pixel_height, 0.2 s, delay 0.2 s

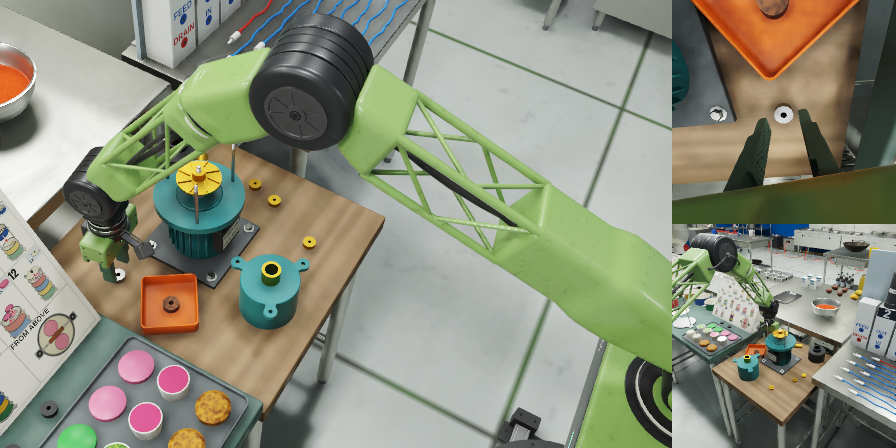R -259 1162 769, 0 100 0, -31 0 -95, 36. Base. Camera 1190, 10 78 62, 99 -12 0

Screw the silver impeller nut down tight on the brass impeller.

R117270022500500500500 B500500500
